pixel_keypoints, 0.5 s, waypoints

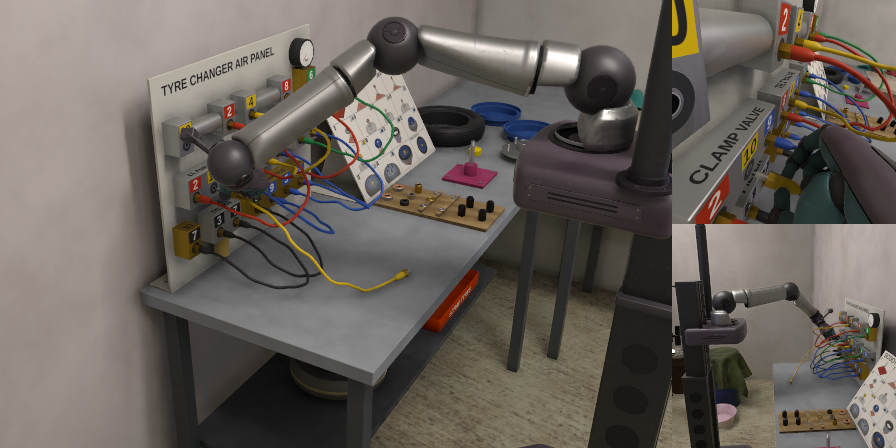R -209 -51 1509, -36 59 72, 49 -54 68, 2, tips 18 34 106, 18 57 108, 6 45 63, -10 43 55, -22 42 50. Base. Camera 1616, 1 -89 -45

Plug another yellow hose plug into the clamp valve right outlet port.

R408401502389462504395456501t501507497i501492496m500500500r500500500l500500500 B500500500
